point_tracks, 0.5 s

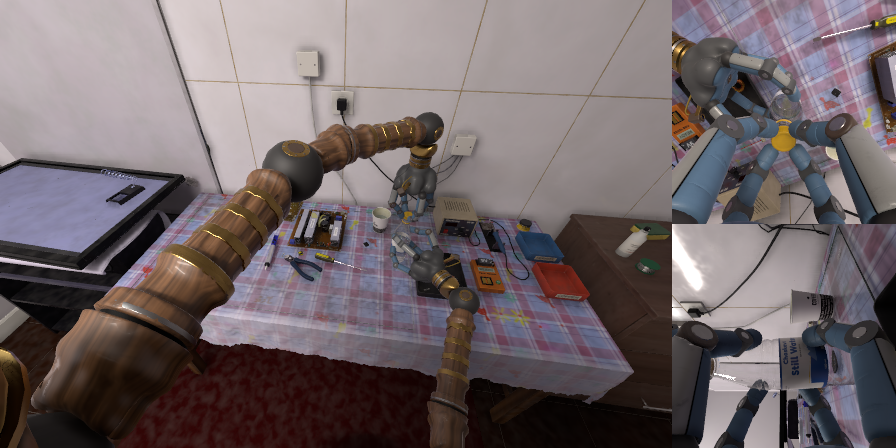R 243 60 961, -45 -58 67, -63 75 23, 73, tips 0 -48 178, 47 -5 177, -4 44 177, -46 4 178. L 240 -36 882, 0 76 66, -98 12 -13, 25, tips 0 22 178, 22 0 178, 0 -23 179, -23 0 178. Camera 1533, 0 -75 -66
0: (424.9, 262.3, 0.880)
1: (411.2, 230.1, 0.950)
2: (393.6, 248.9, 0.971)
3: (0.000, -0.048, 0.178)
4: (0.047, -0.005, 0.177)
5: (-0.004, 0.044, 0.177)
6: (-0.046, 0.004, 0.178)
10: (414.3, 181.0, 0.803)
11: (400.8, 212.8, 0.879)
12: (413.8, 211.3, 0.885)
13: (0.000, 0.022, 0.178)
14: (0.022, 0.000, 0.178)
15: (0.000, -0.023, 0.179)
16: (-0.023, 0.000, 0.178)

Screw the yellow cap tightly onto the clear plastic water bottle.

0: (424.8, 262.8, 0.881)
1: (409.6, 232.2, 0.953)
2: (394.9, 248.1, 0.971)
3: (0.000, -0.035, 0.174)
4: (0.031, 0.000, 0.172)
5: (0.000, 0.028, 0.172)
6: (-0.026, 0.000, 0.171)
10: (414.9, 181.1, 0.802)
11: (403.3, 212.4, 0.880)
12: (412.4, 211.9, 0.881)
13: (0.000, 0.008, 0.171)
14: (0.002, -0.001, 0.167)
15: (-0.002, -0.002, 0.167)
16: (-0.004, 0.000, 0.168)
